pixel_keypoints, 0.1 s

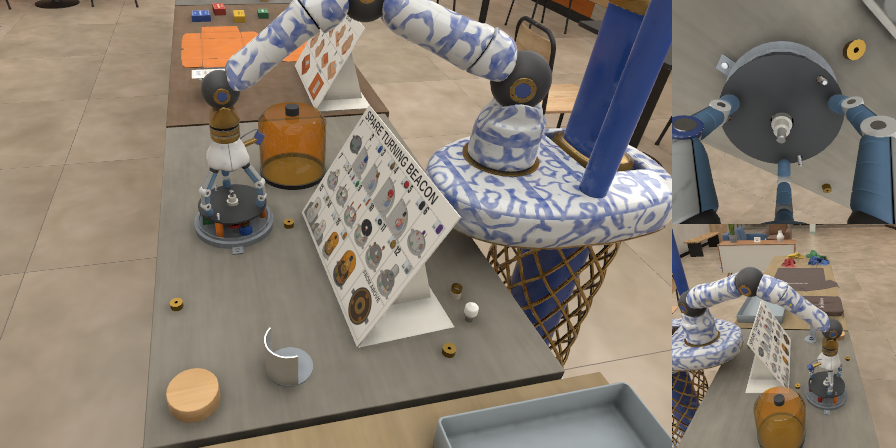R -231 -58 1138, -3 80 59, 34 57 -75, 110, tips 0 -63 147, 54 31 147, -55 32 147. Base. Camera 722, 4 -80 -60

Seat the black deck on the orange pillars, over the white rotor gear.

R392391501392441499402484503t500503501i501500501m501500500 B500500500
